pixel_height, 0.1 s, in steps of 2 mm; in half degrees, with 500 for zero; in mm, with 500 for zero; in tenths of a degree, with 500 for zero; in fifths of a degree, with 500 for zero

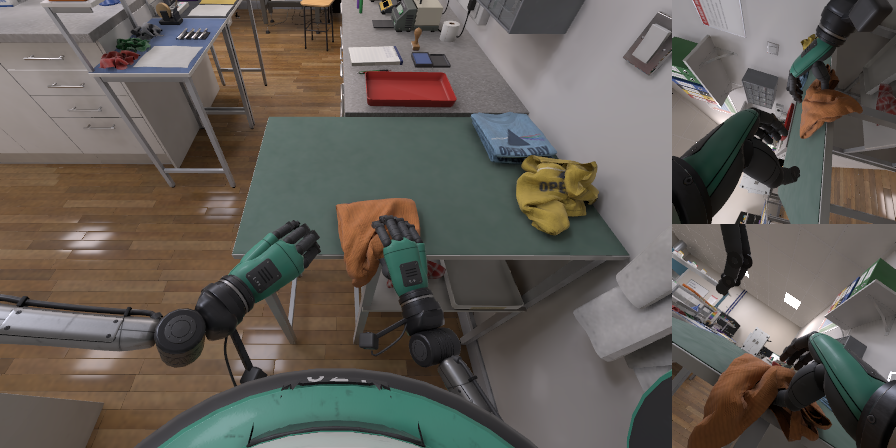R 90 471 311, -21 51 84, -12 -86 49, 47, tips 15 16 124, 20 77 125, 4 79 125, -12 77 122, -27 78 109. L -74 428 251, 7 68 73, -82 45 -35, 52, tips 15 -13 125, 21 -80 125, 4 -80 125, -12 -81 121, -28 -83 109. Base. Head 0 52. Camera 1416, 0 80 60, 100 0 0

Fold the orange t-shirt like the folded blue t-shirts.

R379239471499501499492t500504500i501495500m500495500r500496500l500496500 L295252494500500500499t500499500i500500500m500500500r500500500l500501500 B500500500
